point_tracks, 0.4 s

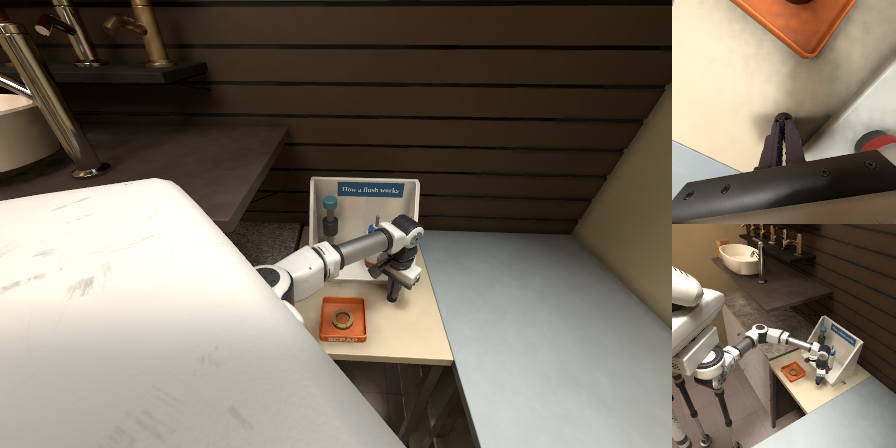R 164 196 772, -1 80 60, -72 -42 55, 6. Base. Head 50 36. Camera 1493, 0 -81 -59
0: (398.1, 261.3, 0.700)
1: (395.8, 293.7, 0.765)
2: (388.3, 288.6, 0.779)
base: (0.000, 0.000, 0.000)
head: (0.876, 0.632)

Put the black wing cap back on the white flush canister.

0: (399.6, 250.6, 0.680)
1: (396.4, 284.0, 0.747)
2: (390.2, 280.3, 0.758)
